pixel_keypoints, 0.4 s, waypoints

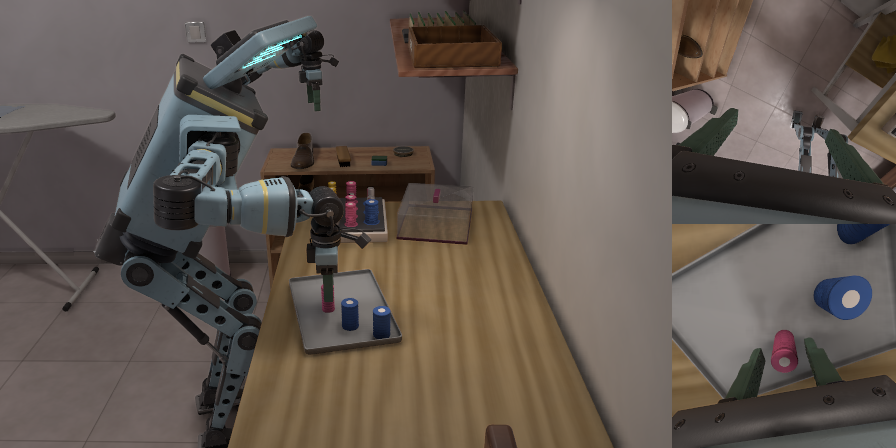R -16 150 1503, 4 91 42, -1 42 -91, 50. L -76 -418 2281, 4 91 42, 22 40 -89, 110. Base. Camera 828, -3 -91 -42

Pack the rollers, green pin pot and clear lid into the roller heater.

R490527500492592489492602513 L475267500481326500474312500 B501499500
